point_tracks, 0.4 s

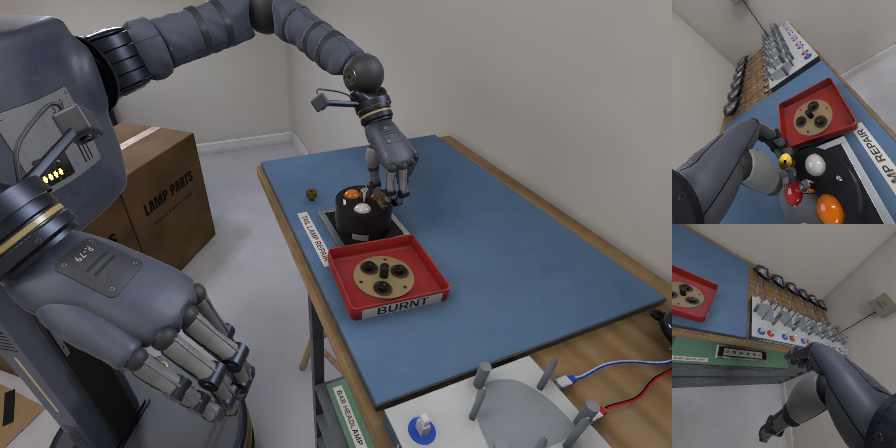R -135 116 328, -1 81 59, 98 11 -14, 96, tips 15 -12 123, 21 106 124, 4 106 125, -13 107 122, -28 104 102. L 89 -51 733, -1 80 59, -52 -51 68, 16, tips 15 -31 124, 24 -62 125, 6 -64 125, -10 -43 56, -22 -42 51. Base. Camera 497, 1 -81 -59
0: (131.7, 252.8, 0.257)
1: (112.2, 350.6, 0.336)
2: (240.0, 372.6, 0.320)
3: (0.015, -0.012, 0.123)
4: (0.021, 0.106, 0.124)
5: (0.004, 0.106, 0.125)
6: (-0.013, 0.107, 0.122)
7: (-0.028, 0.104, 0.102)
10: (387.9, 136.2, 0.661)
11: (376.4, 191.5, 0.745)
12: (388.0, 200.5, 0.720)
13: (0.015, -0.031, 0.124)
14: (0.024, -0.062, 0.125)
15: (0.006, -0.064, 0.125)
16: (-0.010, -0.043, 0.056)
17: (-0.022, -0.042, 0.051)
base: (0.000, 0.000, 0.000)

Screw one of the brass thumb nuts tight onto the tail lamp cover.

0: (132.4, 253.7, 0.257)
1: (112.6, 351.3, 0.335)
2: (240.5, 373.3, 0.320)
10: (388.6, 136.2, 0.661)
11: (383.2, 193.0, 0.741)
12: (382.9, 199.0, 0.724)
13: (0.015, -0.047, 0.119)
14: (0.023, -0.053, 0.122)
15: (0.006, -0.058, 0.122)
17: (-0.021, -0.041, 0.051)
